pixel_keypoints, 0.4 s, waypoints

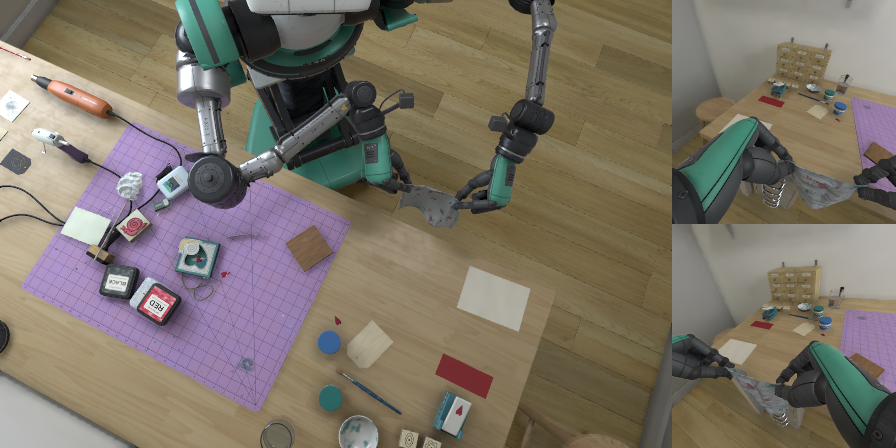R 153 -83 962, 65 39 66, -29 92 -26, 0, tips 13 39 125, 17 53 126, 7 45 63, -10 43 56, -22 42 51. L 264 -42 954, -65 34 68, -22 -94 26, 0, tips 15 -37 126, 17 -49 125, 6 -45 63, -10 -43 56, -22 -42 51. Camera 1046, 0 -27 -96

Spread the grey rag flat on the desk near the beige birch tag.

R532430582562460576560472577t503517494i502484494m500500500r500500500l500500500 L656462584609485577611497578t501482494i502515493m500500500r499500500l501501500
